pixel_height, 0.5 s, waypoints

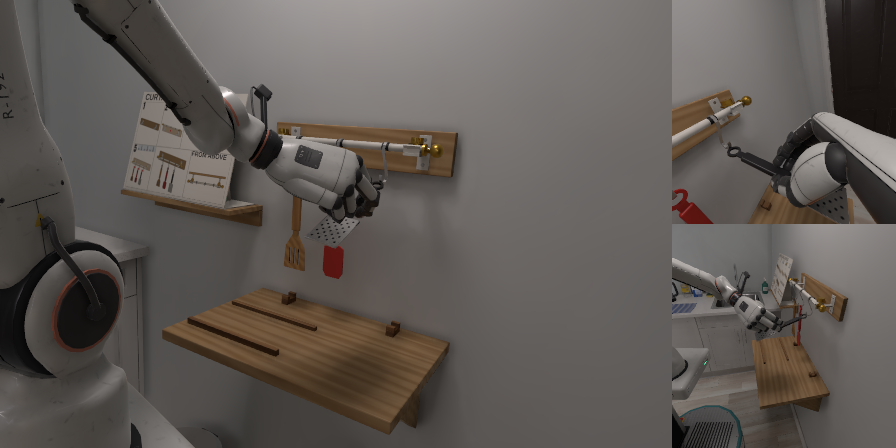R 36 127 810, 36 63 68, 91 -9 -40, 13, tips 22 49 176, 33 81 177, 9 85 178, -14 61 80, -31 59 72. Base. Camera 448, 1 20 98, 100 -7 0

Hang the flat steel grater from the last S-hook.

R354200327501501499487t498512497i500499500m499489495r500500500l500500501 B500500500
